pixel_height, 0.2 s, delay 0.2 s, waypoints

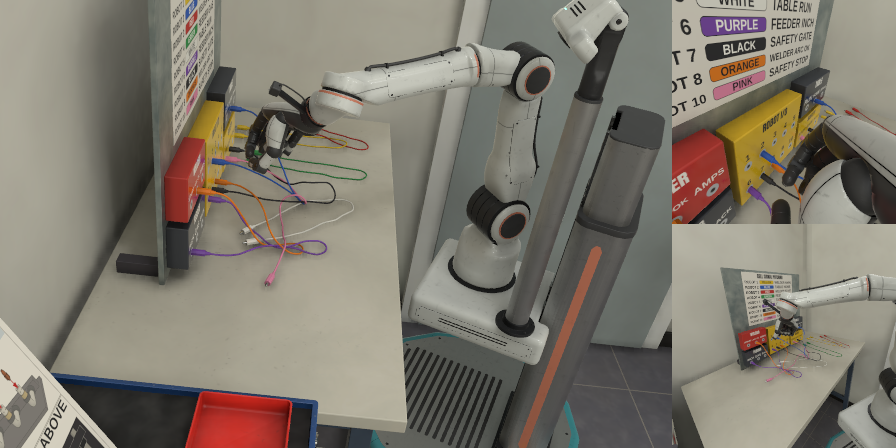R -106 726 1315, -46 88 -13, -27 0 96, 7, tips 24 46 155, 25 88 157, 9 61 105, -14 58 92, -31 56 84. Base. Camera 918, 6 55 84, 99 -11 0

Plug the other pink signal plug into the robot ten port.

R268186183499466500501t500500500i500499500m500500501r500500501l501499501 B500501500
